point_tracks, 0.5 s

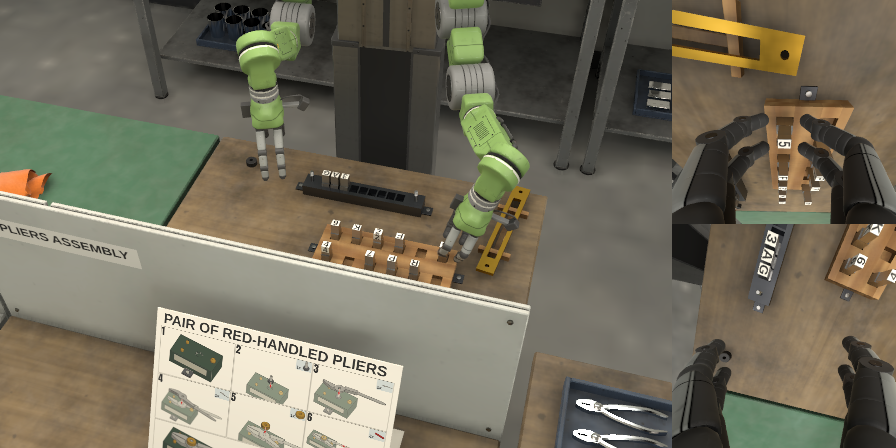R -137 -158 1803, 7 72 69, 6 69 -73, 126, tips 18 -74 147, 18 74 147, -18 74 147, -18 -74 147. L 245 44 1720, -27 60 75, -30 69 -66, 34, tips 18 25 146, 18 -25 146, -18 -25 146, -18 25 147. Base. Camera 1330, -3 -70 -71
0: (265.6, 106.4, 1.721)
1: (272.4, 131.1, 1.856)
2: (272.8, 172.5, 1.750)
3: (0.018, -0.074, 0.147)
4: (0.018, 0.074, 0.147)
5: (-0.018, 0.074, 0.147)
6: (-0.018, -0.074, 0.147)
10: (474.6, 209.0, 1.630)
11: (449.2, 253.3, 1.702)
12: (454.6, 235.2, 1.738)
13: (0.018, 0.025, 0.146)
14: (0.018, -0.025, 0.146)
15: (-0.018, -0.025, 0.146)
16: (-0.018, 0.025, 0.147)
base: (0.000, 0.000, 0.000)

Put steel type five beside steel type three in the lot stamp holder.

0: (265.6, 106.1, 1.721)
1: (272.3, 130.9, 1.857)
2: (272.7, 172.2, 1.751)
10: (474.2, 215.1, 1.642)
11: (449.7, 259.4, 1.713)
12: (455.0, 241.3, 1.749)
14: (0.018, -0.025, 0.147)
16: (-0.018, 0.025, 0.146)
